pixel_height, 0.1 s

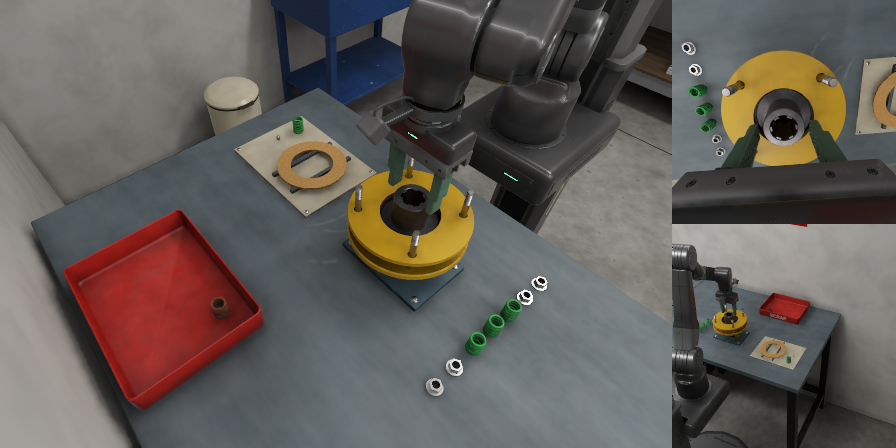R 106 417 411, -1 100 0, -65 -1 76, 61. Base. Camera 581, -1 77 64, 100 1 0

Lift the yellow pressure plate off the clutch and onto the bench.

R411204133500500499500 B500500500
